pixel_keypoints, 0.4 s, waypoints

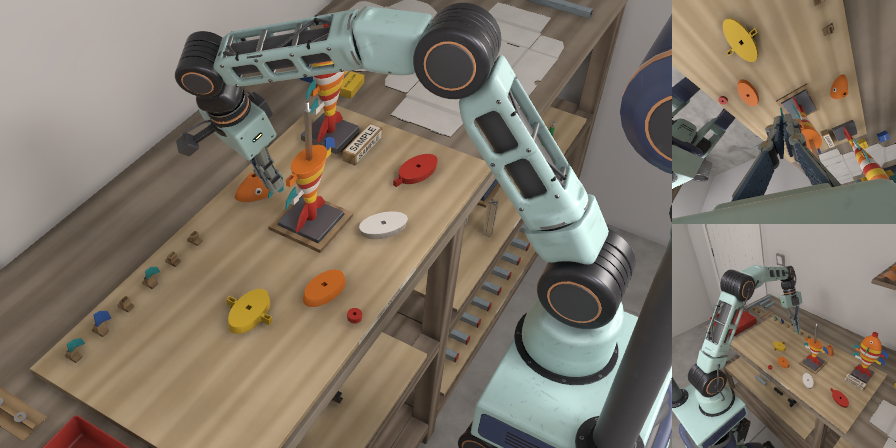R -105 -72 1364, 26 51 82, -66 -52 54, 2. Base. Camera 1121, 0 -71 -70

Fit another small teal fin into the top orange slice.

R425349518449413522441407519 B500500500
